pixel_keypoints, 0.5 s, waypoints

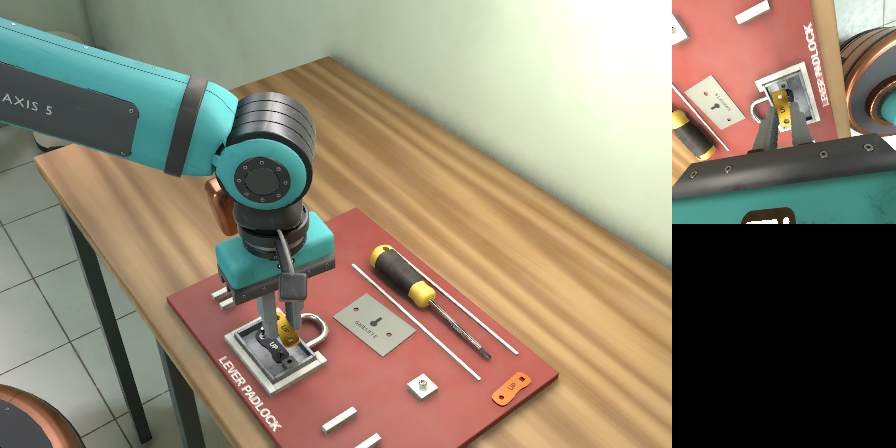R -59 107 766, 1 77 64, -88 31 -36, 17. Camera 641, 0 -76 -64

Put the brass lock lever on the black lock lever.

R425534527443644524422661525
